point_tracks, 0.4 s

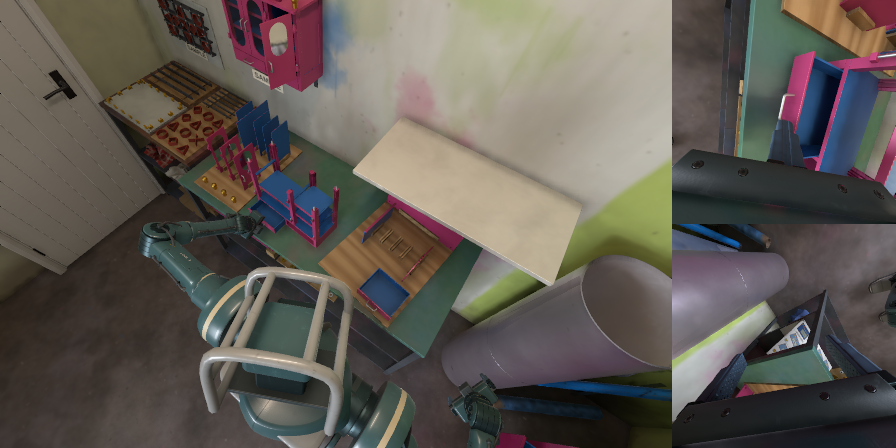R 402 505 954, 21 17 96, -79 61 6, 110. L -328 3 1347, 11 0 99, 58 -81 -7, 0. Base. Camera 1234, 3 -51 -86
0: (475.2, 403.1, 0.839)
1: (483.8, 375.7, 0.950)
2: (449.2, 400.4, 0.958)
10: (248.1, 223.7, 1.228)
11: (260.3, 221.8, 1.347)
12: (257.7, 225.5, 1.348)
base: (0.000, 0.000, 0.000)

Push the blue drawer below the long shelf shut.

0: (475.2, 403.1, 0.839)
1: (483.8, 375.6, 0.951)
2: (449.2, 400.3, 0.958)
10: (255.2, 223.5, 1.256)
11: (268.4, 219.2, 1.372)
12: (266.1, 222.9, 1.375)
